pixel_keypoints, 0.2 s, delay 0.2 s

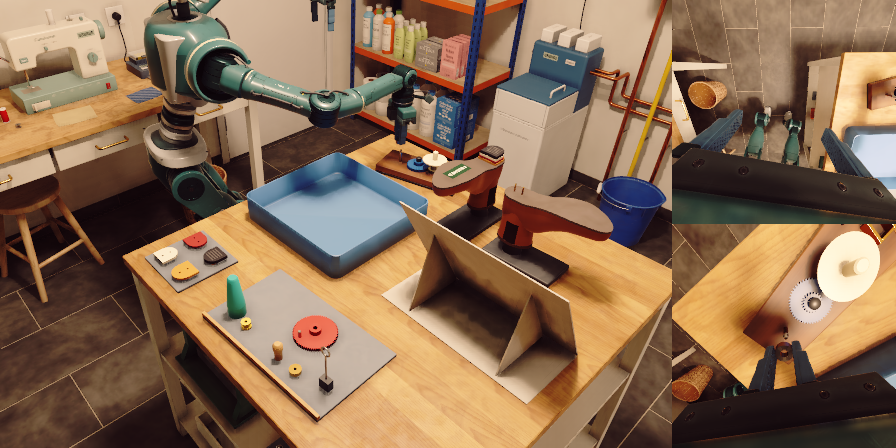R 206 -274 1827, 1 80 59, 35 56 -76, 23. L -46 -690 1949, 0 80 60, 47 53 -71, 110. Base. Camera 985, 0 -80 -60

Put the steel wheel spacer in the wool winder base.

R567327504563376499565380509 L485147500 B501500500
